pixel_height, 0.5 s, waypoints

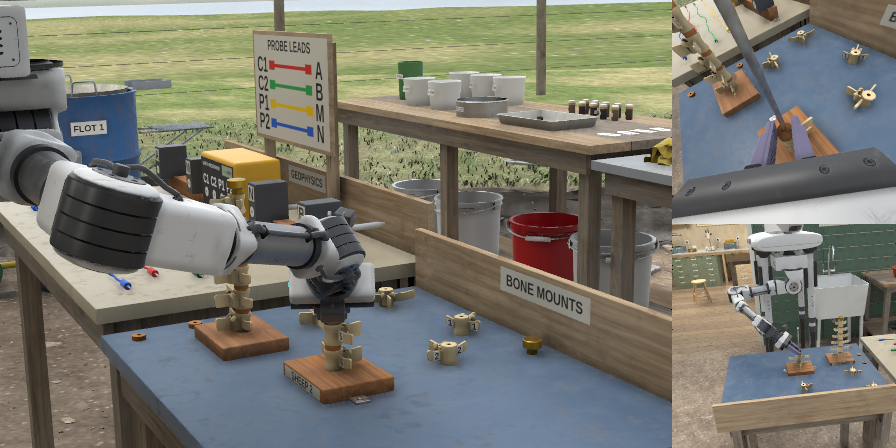R -18 437 1482, -2 59 81, 100 0 2, 20. Base. Camera 546, -1 21 98, 100 3 0

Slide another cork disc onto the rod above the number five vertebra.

R331311107499499500520 B500500500
